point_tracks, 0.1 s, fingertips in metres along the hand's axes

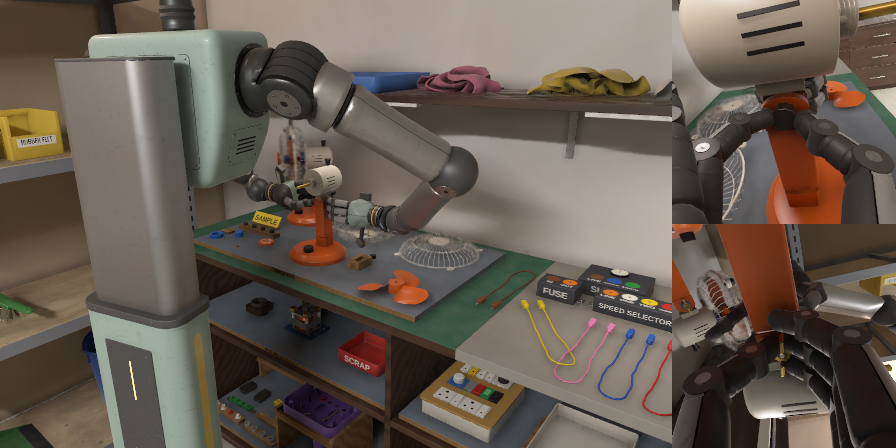R -11 -50 1496, -77 -18 61, -63 13 -76, 0, tips 0 -11 143, 23 -2 142, 0 6 146, -23 5 146. L -64 -74 1538, 80 15 -57, -56 50 -66, 14, tips 0 17 144, 23 -87 142, 0 -15 146, -23 -87 142. Base. Camera 1369, -2 -95 -31
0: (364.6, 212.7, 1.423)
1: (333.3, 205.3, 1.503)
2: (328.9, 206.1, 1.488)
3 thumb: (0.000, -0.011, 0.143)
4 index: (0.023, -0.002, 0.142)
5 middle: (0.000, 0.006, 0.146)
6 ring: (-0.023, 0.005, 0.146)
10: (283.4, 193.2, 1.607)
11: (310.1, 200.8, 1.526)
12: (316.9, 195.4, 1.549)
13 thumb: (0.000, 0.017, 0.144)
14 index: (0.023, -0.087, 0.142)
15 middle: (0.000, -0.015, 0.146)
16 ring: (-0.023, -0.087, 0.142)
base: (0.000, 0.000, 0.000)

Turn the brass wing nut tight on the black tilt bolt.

0: (363.3, 212.7, 1.418)
1: (331.6, 206.8, 1.499)
2: (327.9, 204.4, 1.483)
3 thumb: (0.000, 0.005, 0.136)
5 middle: (0.000, -0.006, 0.141)
6 ring: (-0.023, -0.007, 0.141)
10: (283.3, 193.3, 1.606)
11: (311.6, 199.6, 1.531)
12: (315.6, 196.5, 1.545)
13 thumb: (0.000, -0.009, 0.131)
14 index: (0.023, -0.089, 0.140)
15 middle: (0.000, 0.029, 0.115)
16 ring: (-0.023, -0.089, 0.140)
